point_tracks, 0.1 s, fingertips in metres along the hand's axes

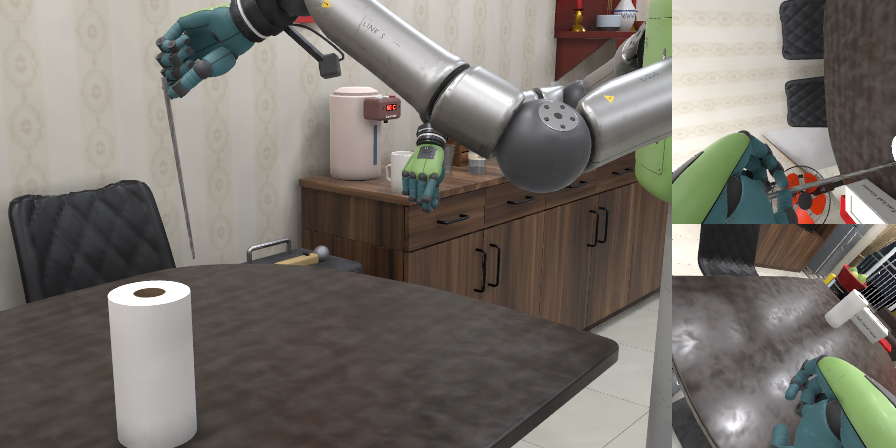R 190 -22 1630, 0 97 22, -33 21 -92, 16, tips 17 25 106, 17 69 107, 6 43 74, -10 40 66, -21 39 59. L -211 -156 993, -72 68 -16, 41 22 -89, 0, tips 17 -36 107, 19 -53 108, 6 -44 70, -10 -41 62, -21 -40 56. Camera 522, 0 -97 -23
0: (430.9, 152.6, 1.603)
1: (431.4, 210.1, 1.646)
2: (427.5, 213.6, 1.613)
3 thumb: (0.017, 0.025, 0.106)
4 index: (0.017, 0.069, 0.107)
5 middle: (0.006, 0.043, 0.074)
6 ring: (-0.010, 0.040, 0.066)
7 little: (-0.021, 0.039, 0.059)
10: (235.0, 33.4, 1.013)
11: (164.5, 96.3, 0.984)
12: (160.9, 95.0, 1.002)
13 thumb: (0.017, -0.036, 0.107)
14 index: (0.019, -0.053, 0.108)
15 middle: (0.006, -0.044, 0.070)
16 ring: (-0.010, -0.041, 0.062)
17 little: (-0.021, -0.040, 0.056)

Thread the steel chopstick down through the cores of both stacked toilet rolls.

3 thumb: (0.017, 0.025, 0.107)
4 index: (0.017, 0.068, 0.107)
6 ring: (-0.010, 0.040, 0.065)
10: (231.8, 33.4, 1.006)
11: (160.7, 96.8, 0.978)
12: (157.2, 95.5, 0.995)
13 thumb: (0.017, -0.038, 0.106)
14 index: (0.019, -0.051, 0.107)
